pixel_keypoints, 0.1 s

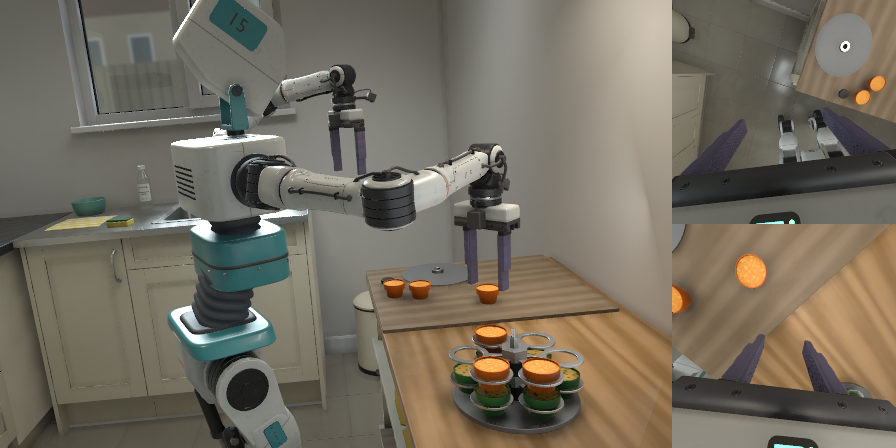R 320 120 1212, 8 97 22, 66 11 -74, 64. L 39 -160 1651, 9 97 22, 47 15 -87, 128. Base. Camera 1373, -8 -97 -22

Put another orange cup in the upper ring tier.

R648500541634574539666584541 L509353500525419500500413500 B500500500
